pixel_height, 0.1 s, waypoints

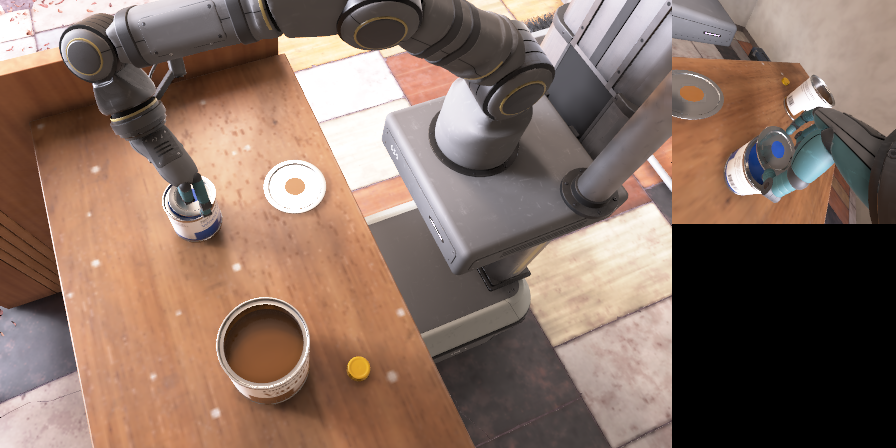R -170 644 368, 1 100 0, 59 -1 -81, 39, tips 13 5 96, 13 76 97, 5 38 52. Camera 735, 4 89 45, 100 -5 0

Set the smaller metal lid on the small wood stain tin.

R185192087500499501485t501513498i501484498m500500500
